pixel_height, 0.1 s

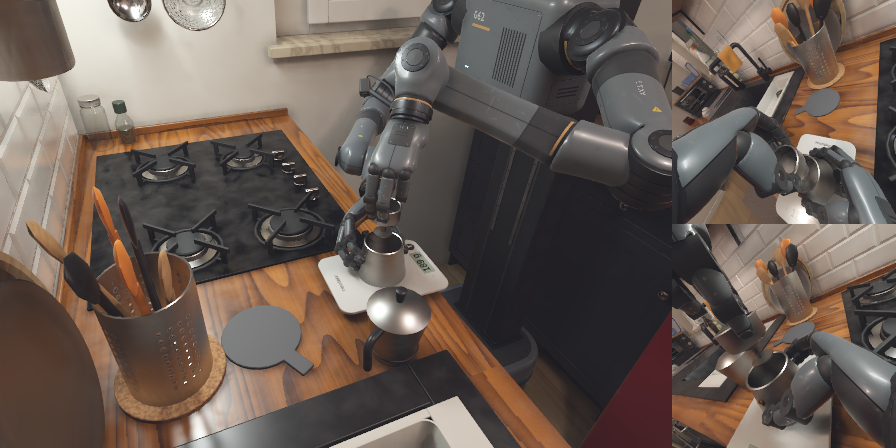R 86 491 597, 38 41 -83, -91 -1 -42, 73, tips 17 1 124, 27 89 125, 6 92 124, -13 40 60. L 83 384 592, -1 100 0, 34 1 94, 42, tips 17 -14 124, 26 -72 125, 6 -74 125, -13 -42 57. Camera 536, 1 58 81, 100 -2 0

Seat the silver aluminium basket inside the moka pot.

R377253044500500500485t501511500i500496500m500495500r500501497 L382205147501500499485t501489499i500504499m500507498r500500500
